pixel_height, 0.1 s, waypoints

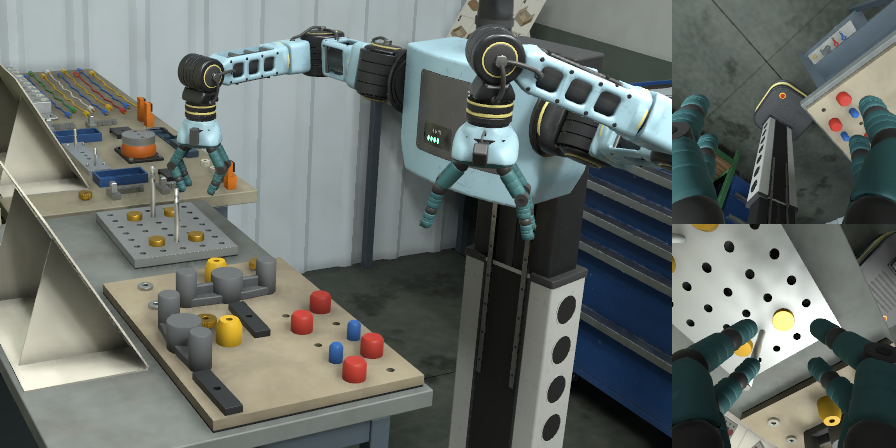R -234 697 2085, -1 100 0, 99 1 -15, 40, tips 19 -28 131, 19 28 132, -19 29 132, -19 -29 132. L 212 496 1386, 0 100 0, -97 0 23, 112, tips 19 66 131, 19 -66 131, -19 -66 131, -19 66 131. Base. Camera 831, 2 35 94, 100 -5 0

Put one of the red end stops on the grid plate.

R201163198500501499500i500500500m500499499r500501500 L477219334500501499500 B501500500
